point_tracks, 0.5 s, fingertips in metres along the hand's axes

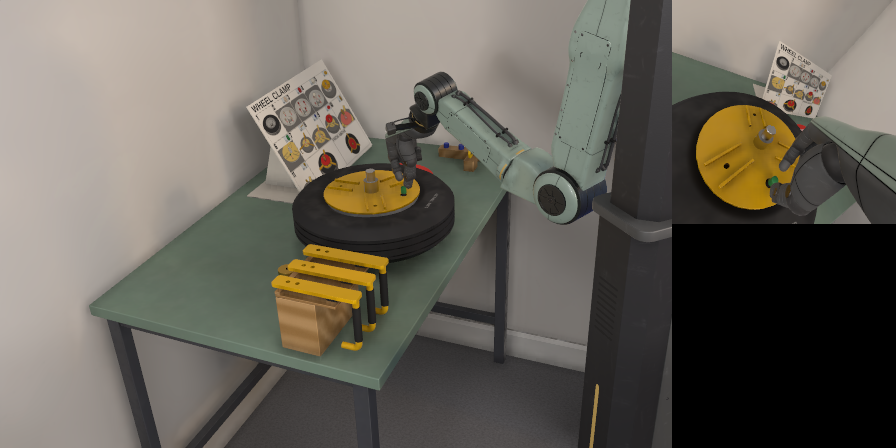R 153 -105 1717, 8 88 48, -37 -42 83, 10, tips 20 36 148, 21 77 150, 8 53 89, -13 48 80. Base. Camera 1647, -8 -88 -47
0: (400.6, 126.6, 1.660)
1: (405.5, 178.8, 1.705)
2: (399.6, 173.9, 1.730)
3 thumb: (0.020, 0.036, 0.148)
4 index: (0.021, 0.077, 0.150)
5 middle: (0.008, 0.053, 0.089)
6 ring: (-0.013, 0.048, 0.080)
base: (0.000, 0.000, 0.000)

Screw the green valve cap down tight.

0: (400.5, 124.4, 1.658)
1: (407.3, 178.3, 1.695)
2: (397.8, 170.5, 1.735)
3 thumb: (0.020, 0.021, 0.151)
4 index: (0.020, 0.095, 0.153)
5 middle: (0.008, 0.052, 0.089)
